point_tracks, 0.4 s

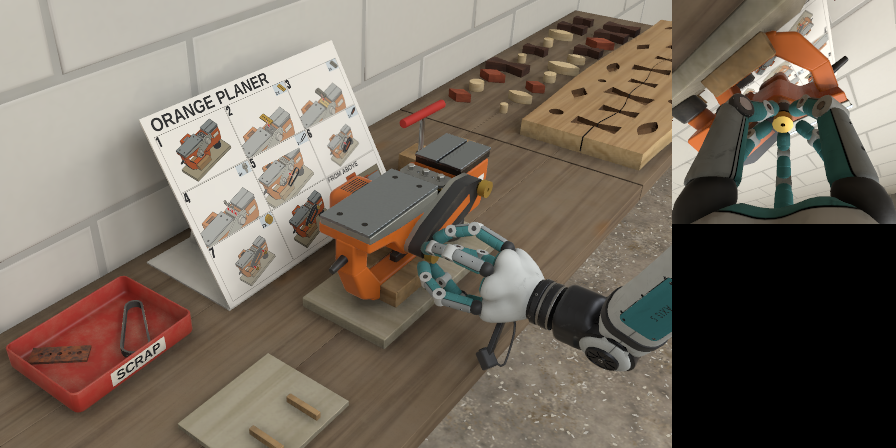R 138 44 1007, -77 -34 54, -4 -81 -58, 31, tips 0 -24 147, 22 -7 146, 14 19 146, -14 18 146, -23 -7 147. Base. Camera 698, 0 -84 -54
0: (515.0, 289.5, 0.943)
1: (435.1, 269.6, 1.022)
2: (436.5, 240.2, 0.993)
3: (0.000, -0.024, 0.147)
4: (0.022, -0.007, 0.146)
5: (0.014, 0.019, 0.146)
6: (-0.014, 0.018, 0.146)
7: (-0.023, -0.007, 0.147)
base: (0.000, 0.000, 0.000)

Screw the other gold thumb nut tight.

0: (514.8, 289.4, 0.943)
1: (436.1, 267.2, 1.022)
2: (435.1, 242.5, 0.992)
3: (0.000, -0.020, 0.147)
4: (0.019, -0.007, 0.146)
5: (0.012, 0.016, 0.146)
6: (-0.012, 0.016, 0.146)
7: (-0.019, -0.006, 0.147)
